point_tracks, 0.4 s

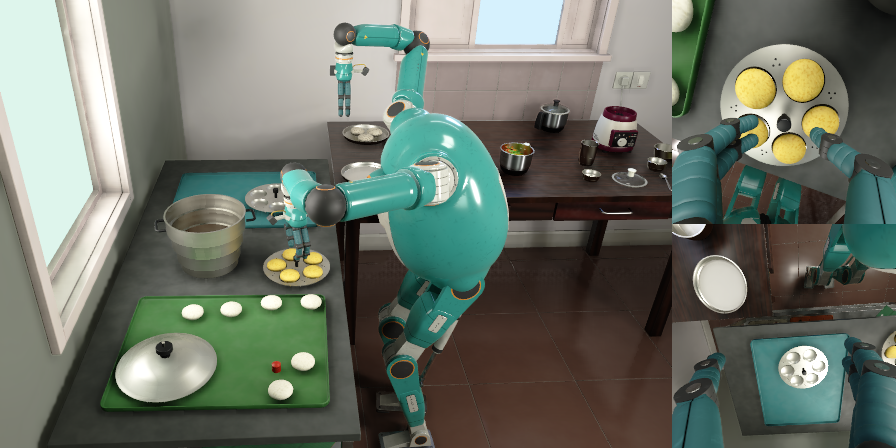R 24 -405 2104, -2 86 51, 5 51 -86, 126, tips 0 -75 146, 12 74 147, -12 74 147. L -116 72 1798, -1 86 50, -44 -45 78, 56, tips 0 37 145, 12 -36 146, -12 -36 147. Base. Camera 1046, 2 -86 -51
0: (342.9, 68.6, 2.043)
1: (340.9, 96.5, 2.167)
2: (343.3, 111.1, 2.041)
3: (0.000, -0.075, 0.146)
4: (0.012, 0.074, 0.147)
5: (-0.012, 0.074, 0.147)
10: (294.0, 211.5, 1.738)
11: (290.1, 241.5, 1.828)
12: (300.2, 254.2, 1.768)
13: (0.000, 0.037, 0.145)
14: (0.012, -0.036, 0.146)
15: (-0.012, -0.036, 0.147)
base: (0.000, 0.000, 0.000)

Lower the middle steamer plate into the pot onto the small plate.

10: (294.2, 218.8, 1.750)
11: (291.1, 249.3, 1.834)
12: (299.4, 259.9, 1.786)
13: (0.000, 0.029, 0.145)
14: (0.012, -0.028, 0.146)
15: (-0.012, -0.027, 0.147)
